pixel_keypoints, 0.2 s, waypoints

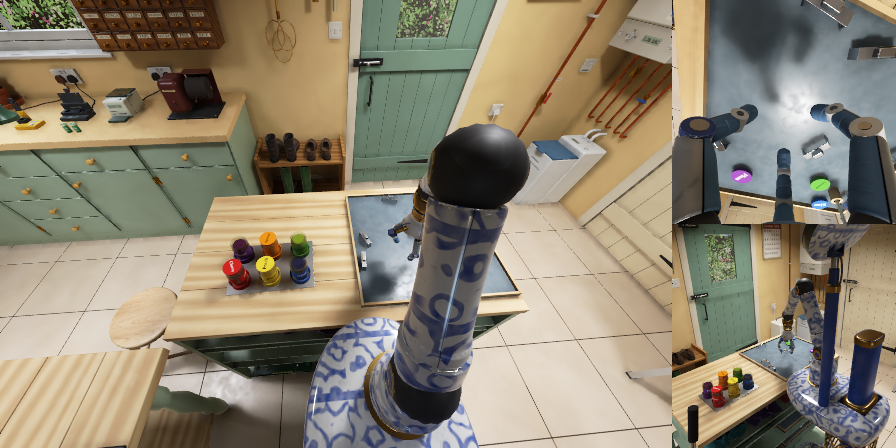R 238 71 767, 0 64 77, 11 -76 64, 68, tips 0 -42 146, 37 21 146, -36 21 146. Base. Head -4 50. Camera 742, 0 -64 -77

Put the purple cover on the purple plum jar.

R601499499592553495586516504t500500500i500500500m500500500 B500500500
